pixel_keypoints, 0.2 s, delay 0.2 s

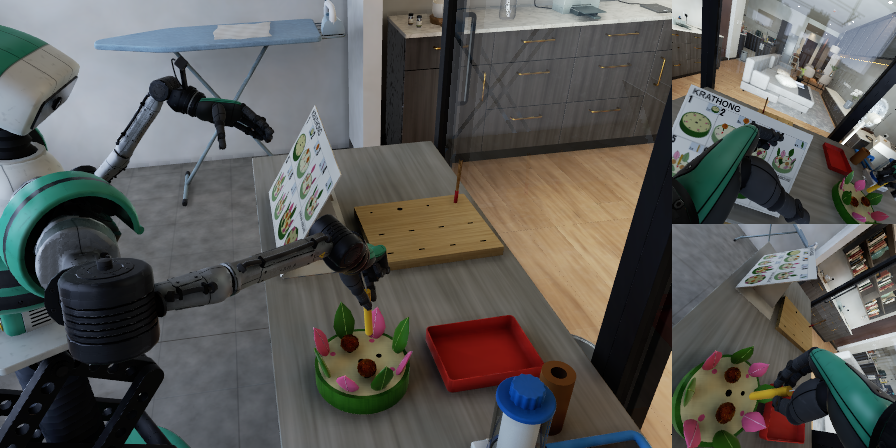R 55 130 1034, 31 81 49, 8 -54 84, 6, tips 15 34 124, 24 57 125, 7 53 125, -10 42 57, -22 41 52. L -200 -192 1312, 50 80 -32, -82 31 -49, 96, tips 15 12 123, 21 -106 124, 4 -106 125, -13 -107 122, -28 -104 102. Base. Camera 867, -3 -84 -54

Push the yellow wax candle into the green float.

R502551520523636521523624516t499507498i499495498m499498500r500500500l500501500 L386312500386380500432361500 B500500500
